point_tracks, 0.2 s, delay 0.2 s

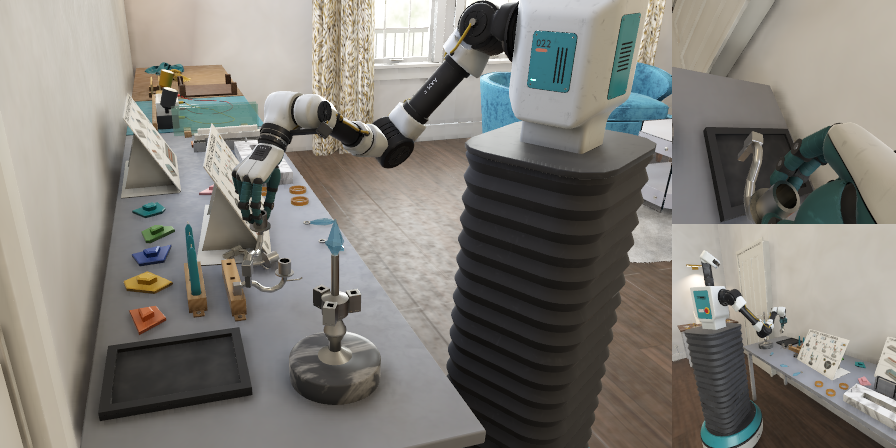R -148 -17 1154, -6 95 31, -45 25 -86, 22, tips 15 30 124, 23 66 125, 6 67 125, -10 43 56, -22 42 51. Base. Camera 697, 0 -92 -40
0: (261.5, 154.2, 1.118)
1: (265.8, 212.0, 1.172)
2: (253.9, 216.9, 1.137)
3: (0.015, 0.030, 0.124)
4: (0.023, 0.066, 0.125)
5: (0.006, 0.067, 0.125)
6: (-0.010, 0.043, 0.056)
7: (-0.022, 0.042, 0.051)
base: (0.000, 0.000, 0.000)

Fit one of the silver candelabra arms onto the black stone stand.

0: (259.3, 148.2, 1.091)
1: (263.6, 209.0, 1.136)
2: (259.9, 212.5, 1.111)
3: (0.016, 0.047, 0.119)
4: (0.023, 0.058, 0.123)
5: (0.005, 0.057, 0.121)
6: (-0.010, 0.043, 0.055)
7: (-0.021, 0.041, 0.051)
